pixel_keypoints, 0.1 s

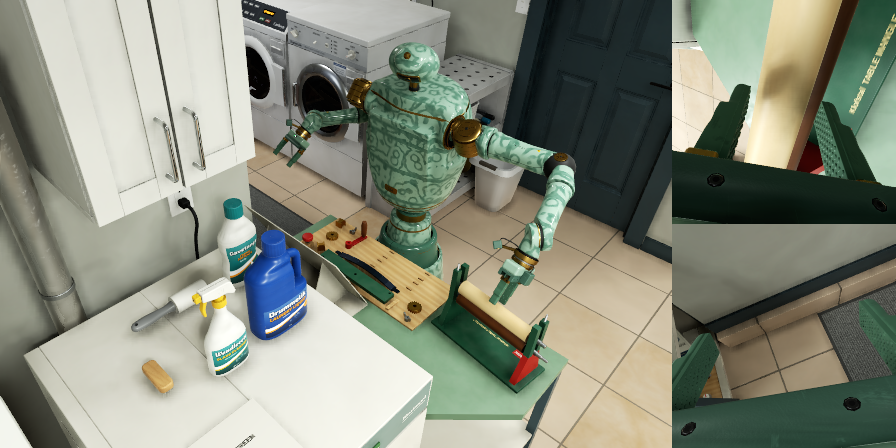R -229 -285 2359, -65 76 6, -55 -52 65, 110. L 461 214 1548, -43 86 27, 66 10 74, 51. Base. Camera 2098, 1 -79 -61

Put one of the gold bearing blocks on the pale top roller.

R464368500 L683535501664587504653586504 B500500500
